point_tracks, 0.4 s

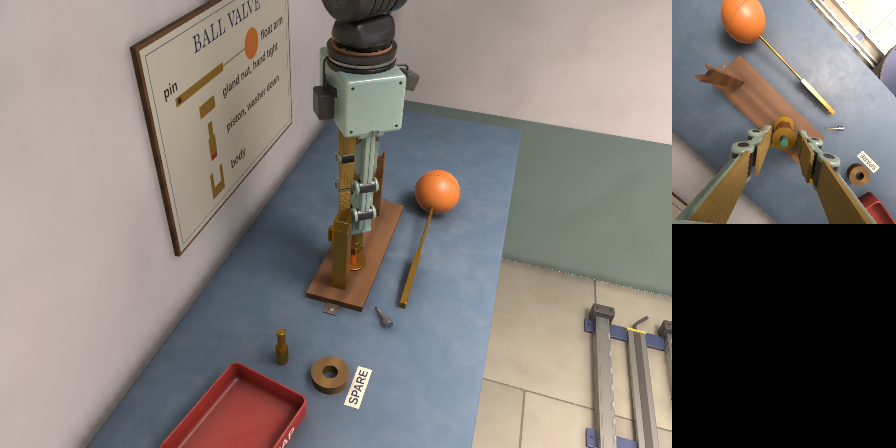R 28 -24 861, -2 78 63, 30 60 -74, 44. Camera 645, 2 -78 -63
0: (356.3, 140.6, 0.786)
1: (346.6, 196.2, 0.884)
2: (359.9, 220.1, 0.837)

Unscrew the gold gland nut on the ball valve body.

0: (356.3, 140.6, 0.786)
1: (346.3, 199.5, 0.877)
2: (360.1, 216.5, 0.844)
